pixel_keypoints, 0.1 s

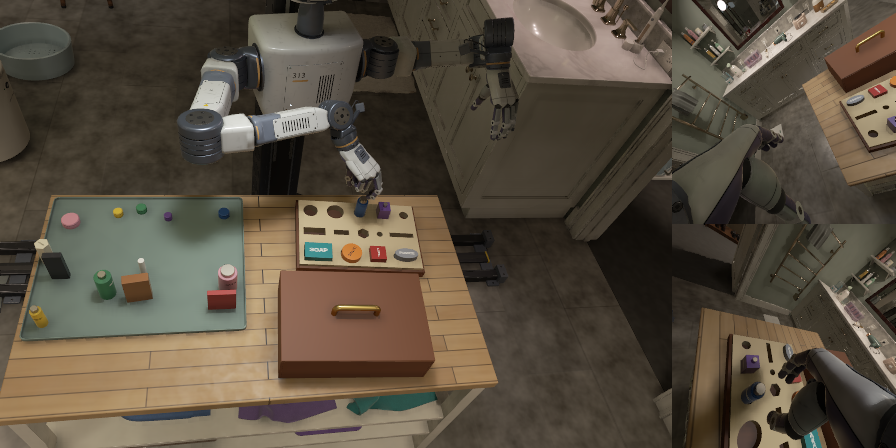R 64 -96 1388, -15 64 76, 84 48 -25, 47, tips 15 16 124, 24 78 125, 7 78 126, -10 40 62, -22 39 56. L 397 -275 1400, -15 61 77, -33 -77 55, 96, tips 15 12 123, 21 -106 124, 4 -106 125, -13 -107 122, -28 -104 102. Base. Camera 1153, 15 -61 -77

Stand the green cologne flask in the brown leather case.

R514400480494439484518460480t500499500i500501500m500500500r500500502l500501502 L664290500636324500657367500
